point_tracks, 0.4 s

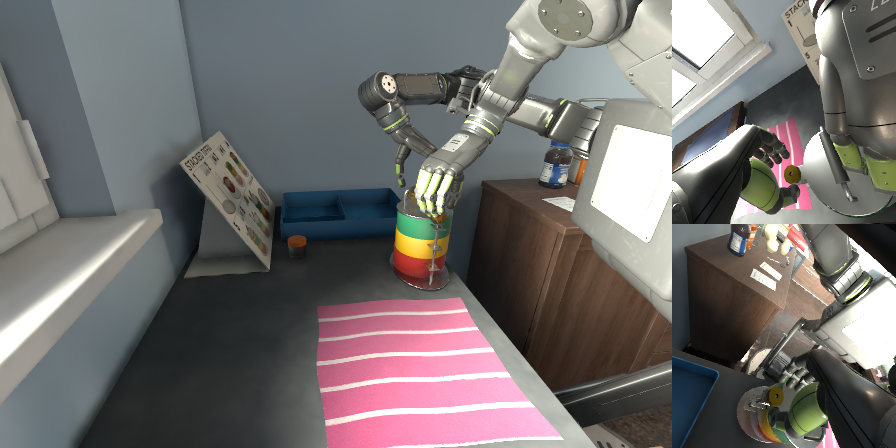R 184 -96 776, -4 91 42, 99 10 -11, 38, tips 15 20 124, 21 73 125, 3 74 126, -13 73 122, -27 76 110. L 200 -37 642, 5 91 42, 93 -20 31, 38, tips 15 -20 124, 21 -73 125, 4 -73 126, -12 -73 122, -28 -76 109. Base. Camera 420, -1 -91 -41
0: (421.3, 129.6, 0.726)
1: (400.9, 181.0, 0.780)
2: (426.1, 183.1, 0.773)
3: (0.015, 0.020, 0.124)
4: (0.021, 0.073, 0.125)
5: (0.003, 0.074, 0.126)
6: (-0.013, 0.073, 0.122)
7: (-0.027, 0.076, 0.110)
10: (443.5, 141.6, 0.591)
11: (450.5, 201.5, 0.651)
12: (425.5, 206.9, 0.633)
13: (0.015, -0.020, 0.124)
14: (0.021, -0.073, 0.125)
15: (0.004, -0.073, 0.126)
16: (-0.012, -0.073, 0.122)
17: (-0.028, -0.076, 0.109)
base: (0.000, 0.000, 0.000)

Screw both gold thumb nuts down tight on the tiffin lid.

0: (421.1, 129.2, 0.727)
1: (400.7, 181.1, 0.777)
2: (425.5, 182.2, 0.778)
4: (0.021, 0.074, 0.125)
10: (444.3, 142.4, 0.591)
11: (449.6, 201.4, 0.654)
12: (427.4, 208.3, 0.629)
15: (0.004, -0.074, 0.126)
base: (0.000, 0.000, 0.001)
